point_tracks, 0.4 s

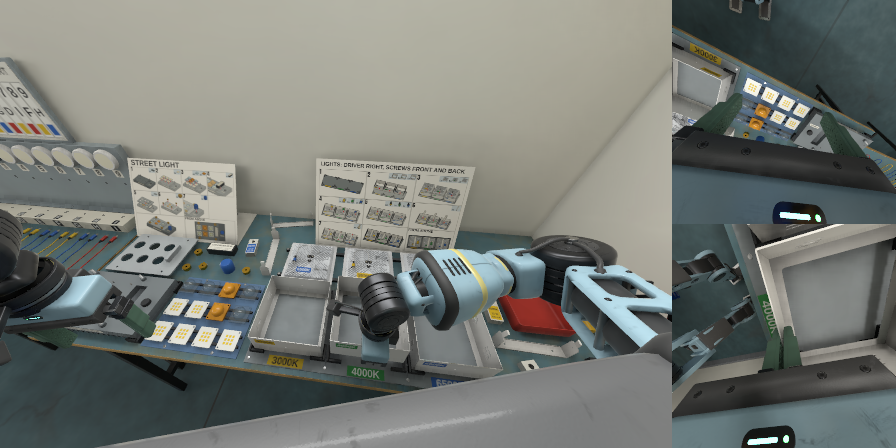R 76 283 508, -1 75 66, 12 -66 74, 2. L -368 176 360, 0 74 67, -99 9 -10, 110. Base. Head -8 42. Camera 638, 0 -74 -67
0: (374.9, 324.1, 0.429)
1: (368.3, 353.2, 0.500)
2: (368.4, 342.5, 0.517)
10: (39.1, 293.1, 0.279)
11: (60.8, 338.4, 0.353)
12: (149.1, 327.2, 0.366)
base: (0.000, 0.000, 0.000)
head: (-0.140, 0.732)

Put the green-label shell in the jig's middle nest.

0: (375.0, 332.0, 0.439)
1: (368.5, 358.5, 0.512)
2: (368.6, 348.9, 0.527)
10: (38.7, 293.1, 0.279)
11: (60.6, 338.4, 0.353)
12: (148.8, 327.2, 0.366)
head: (-0.141, 0.730)
